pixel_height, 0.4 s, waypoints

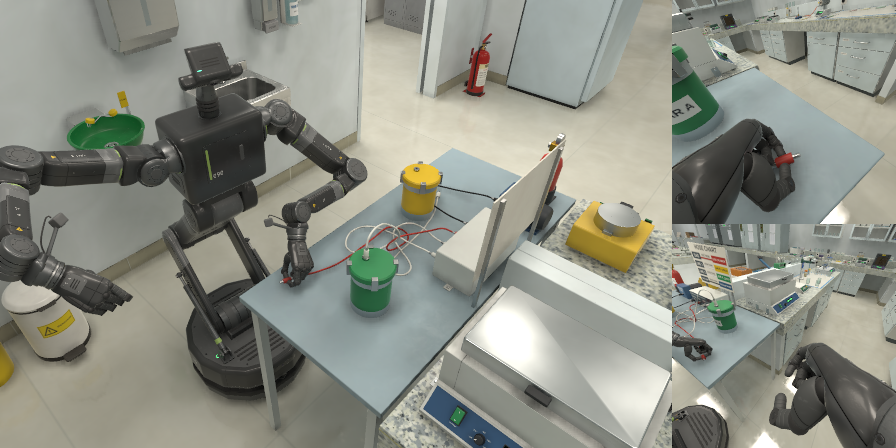R -479 816 726, 25 85 46, 87 0 -49, 15, tips 18 26 107, 17 68 108, 6 44 75, -10 40 66, -21 39 59. L -148 1114 1036, -36 91 -22, -52 0 85, 1, tips 18 -34 106, 19 -57 107, 7 -44 67, -9 -40 59, -21 -40 53. Base. Camera 1126, 0 64 76, 100 0 0

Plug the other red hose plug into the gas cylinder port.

R120292310500500500501t500500500i500500500m500500500r500500500l501500500 L304258074502495500499t501490494i502512494m500499496r499499497l500499498 B500500500
